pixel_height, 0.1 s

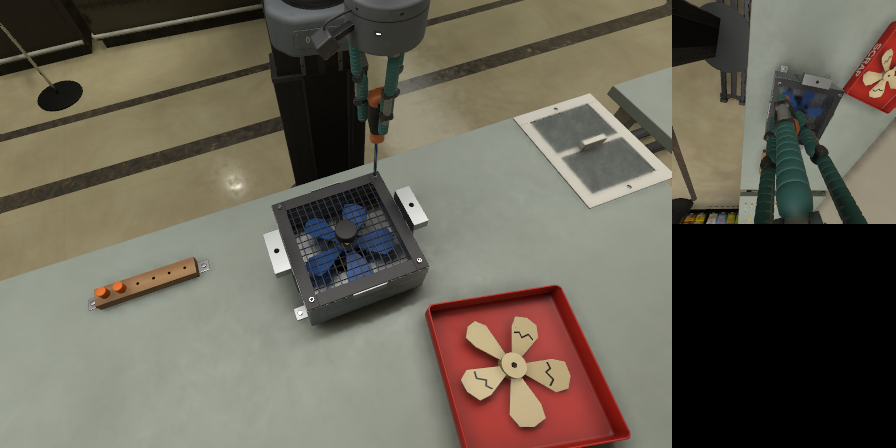R 49 434 449, 0 100 -1, 97 0 -25, 33. Base. Camera 687, -4 86 50, 100 4 0

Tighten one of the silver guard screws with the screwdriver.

R378114255500485500491 B500500500
